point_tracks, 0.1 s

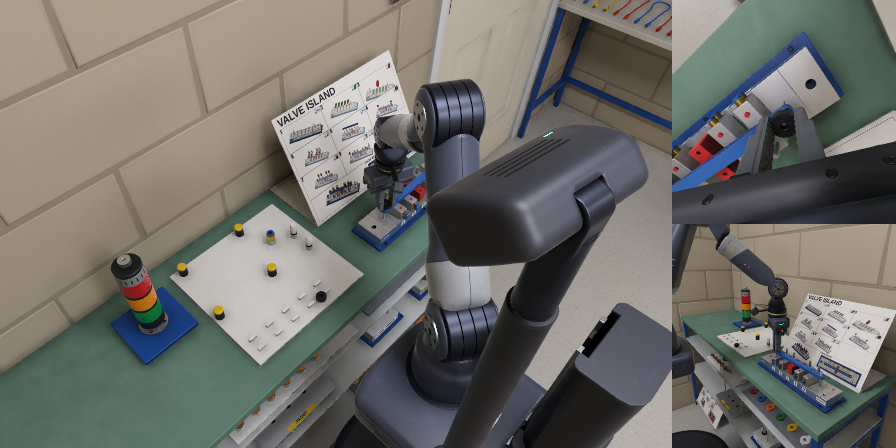R 123 -53 1367, 0 65 76, -90 32 -28, 23. Base. Camera 1904, 0 -65 -76
0: (388.3, 165.9, 1.277)
1: (392.6, 198.8, 1.373)
2: (377.2, 204.3, 1.362)
base: (0.000, 0.000, 0.000)

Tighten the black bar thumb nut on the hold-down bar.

0: (388.2, 165.8, 1.277)
1: (388.4, 200.2, 1.371)
2: (381.3, 202.8, 1.365)
